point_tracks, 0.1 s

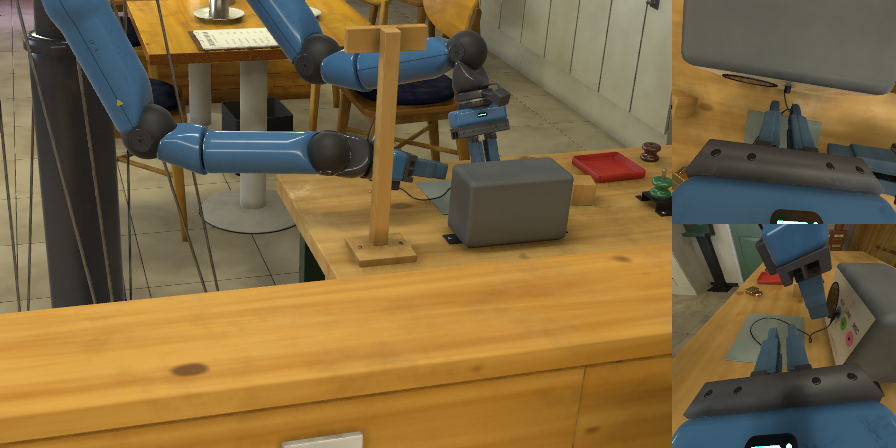R 184 -98 1914, 88 11 45, 42 23 -88, 13. L 273 -89 1891, 18 98 7, -96 20 -20, 15. Camera 1648, 4 -90 -43
0: (378.9, 160.2, 1.860)
1: (431.4, 167.3, 1.929)
2: (440.6, 170.7, 1.900)
10: (475.3, 107.8, 1.882)
11: (477.8, 175.5, 1.887)
12: (495.9, 171.9, 1.894)

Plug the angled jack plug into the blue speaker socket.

0: (378.9, 159.9, 1.860)
1: (431.3, 167.0, 1.929)
2: (440.6, 170.5, 1.900)
10: (469.5, 98.1, 1.901)
11: (465.4, 166.5, 1.904)
12: (496.2, 160.5, 1.916)
